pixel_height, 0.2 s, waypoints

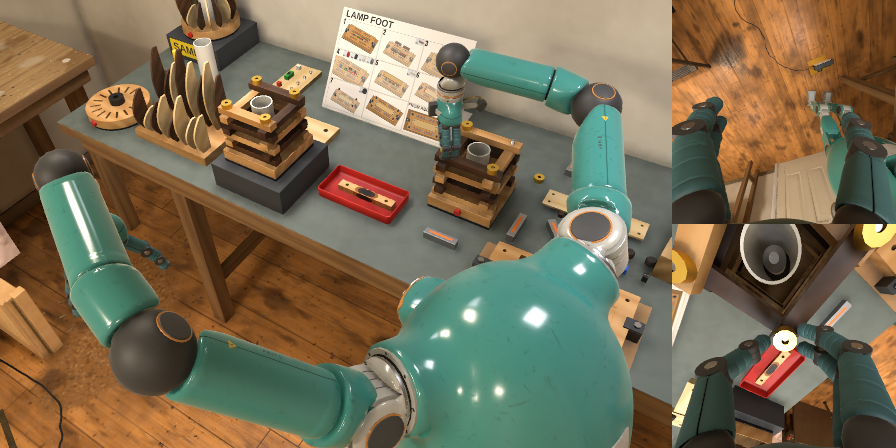R 212 926 1113, 1 100 -1, 10 -1 -100, 29, tips 0 -24 145, 12 23 146, -12 23 147. L -391 754 601, 0 100 1, 84 -1 54, 126, tips 0 75 145, 12 -74 147, -12 -74 147. Base. Camera 1112, -4 73 69, 100 5 0

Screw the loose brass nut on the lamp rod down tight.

R444147185500437501474t500511501i500488500m500488500 L118282358499500500500 B500500500
